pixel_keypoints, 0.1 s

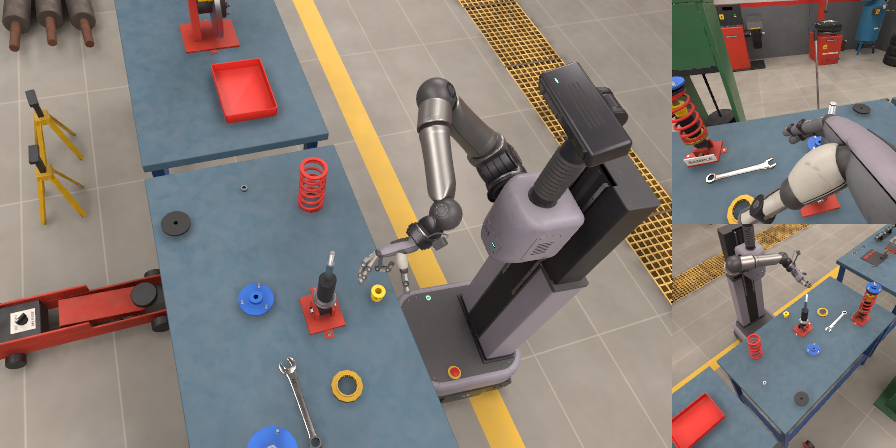R 105 132 1152, -19 97 13, -97 -20 14, 81, tips 13 -11 103, 20 89 104, 5 90 105, -9 34 56. Base. Camera 1349, 9 -54 -83

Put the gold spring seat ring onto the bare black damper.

R542538527560618535516614524t500500500i500500500m500500500r500500500 B500500500
